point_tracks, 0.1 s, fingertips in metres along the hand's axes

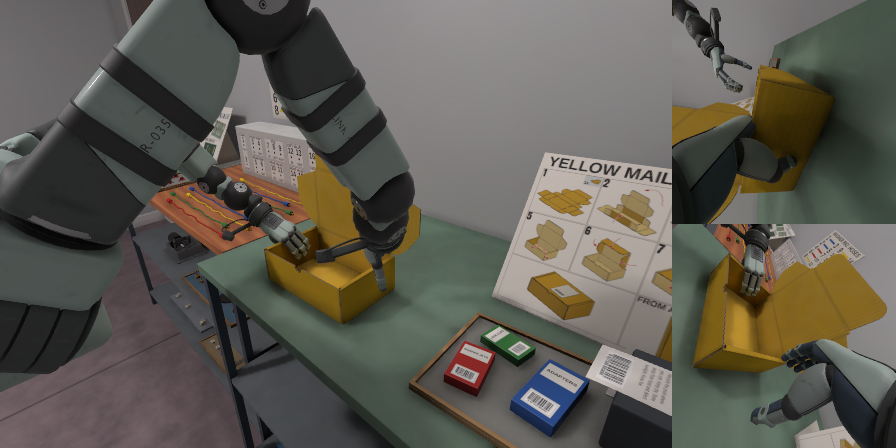R 75 76 654, 19 80 57, -3 -58 82, 72, tips 12 -3 104, 18 81 105, 4 82 105, -10 83 102. L -95 75 910, 50 72 49, -64 -8 77, 3, tips 11 -34 102, 17 -49 105, 4 -50 105, -11 -52 102. Base. Camera 1317, -6 -91 -41
0: (368.2, 210.1, 0.585)
1: (381.2, 285.3, 0.616)
2: (374.8, 249.8, 0.691)
3 thumb: (0.012, -0.003, 0.104)
4 index: (0.018, 0.081, 0.105)
5 middle: (0.004, 0.082, 0.105)
6 ring: (-0.010, 0.083, 0.102)
10: (266.9, 218.3, 0.852)
11: (293.4, 253.4, 0.919)
12: (298.5, 254.8, 0.902)
13 thumb: (0.011, -0.034, 0.102)
14 index: (0.017, -0.049, 0.105)
15 middle: (0.004, -0.050, 0.105)
16 ring: (-0.011, -0.052, 0.102)
base: (0.000, 0.000, 0.000)

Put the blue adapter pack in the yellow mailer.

0: (377.7, 209.8, 0.577)
1: (384.9, 287.8, 0.605)
2: (386.7, 251.9, 0.680)
4 index: (0.018, 0.082, 0.105)
6 ring: (-0.010, 0.082, 0.102)
10: (268.8, 225.1, 0.861)
11: (294.5, 259.8, 0.927)
12: (299.0, 261.2, 0.912)
13 thumb: (0.020, -0.072, 0.077)
14 index: (0.017, -0.026, 0.092)
15 middle: (0.004, -0.037, 0.099)
16 ring: (-0.010, -0.046, 0.100)
